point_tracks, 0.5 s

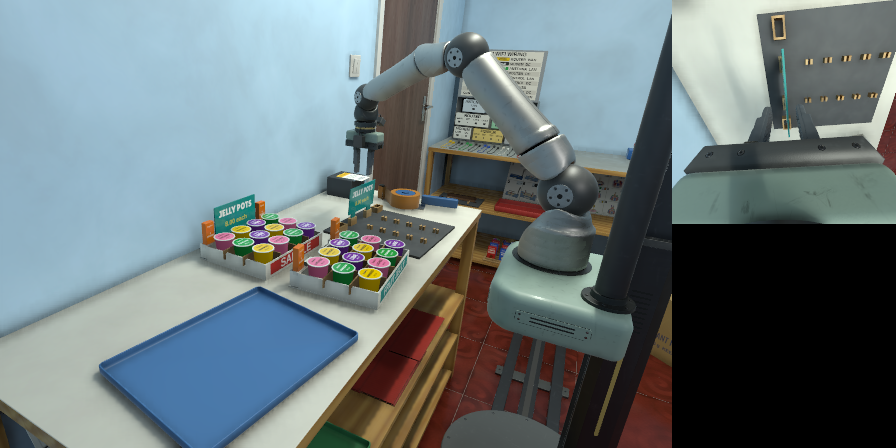R 86 -172 1379, -3 94 35, 84 22 -49, 34. Base. Camera 1262, 4 -93 -35
0: (364.1, 130.7, 1.337)
1: (354.6, 167.6, 1.393)
2: (369.3, 170.2, 1.366)
base: (0.000, 0.000, 0.000)

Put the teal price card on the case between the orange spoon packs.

0: (363.0, 149.2, 1.358)
1: (353.7, 184.8, 1.413)
2: (368.2, 187.7, 1.386)
